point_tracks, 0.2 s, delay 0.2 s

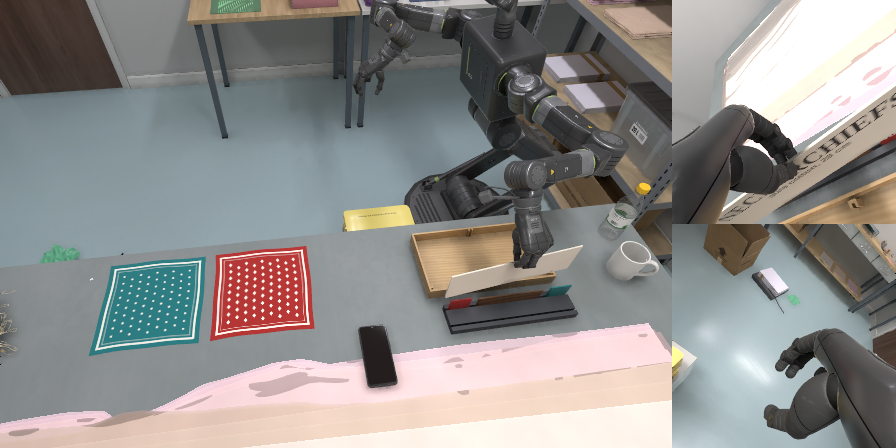R 119 -471 1534, 0 63 77, -98 16 -14, 40, tips 15 19 124, 24 74 125, 6 75 125, -10 40 66, -21 39 59. L 462 92 1081, 7 65 76, -19 -74 65, 0, tips 15 -41 125, 23 -55 125, 7 -54 126, -9 -41 57, -21 -40 53. Base. Camera 1081, 1 -64 -77
0: (370.5, 60.5, 1.441)
1: (376.3, 90.5, 1.538)
2: (360.1, 92.5, 1.530)
3: (0.015, 0.019, 0.124)
4: (0.024, 0.074, 0.125)
5: (0.006, 0.075, 0.125)
6: (-0.010, 0.040, 0.066)
7: (-0.021, 0.039, 0.059)
10: (531.0, 229.1, 0.989)
11: (515.9, 256.2, 1.087)
12: (519.6, 262.5, 1.074)
13: (0.015, -0.041, 0.125)
14: (0.023, -0.055, 0.125)
15: (0.007, -0.054, 0.126)
16: (-0.009, -0.041, 0.057)
17: (-0.021, -0.040, 0.053)
base: (0.000, 0.000, 0.000)

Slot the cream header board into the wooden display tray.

0: (370.5, 60.4, 1.441)
1: (376.4, 90.5, 1.538)
2: (360.0, 92.5, 1.530)
6: (-0.010, 0.041, 0.066)
10: (522.2, 222.1, 1.006)
11: (509.2, 248.6, 1.104)
12: (512.9, 254.7, 1.091)
13: (0.016, -0.056, 0.119)
14: (0.022, -0.048, 0.123)
15: (0.006, -0.046, 0.121)
16: (-0.010, -0.042, 0.057)
17: (-0.021, -0.041, 0.051)
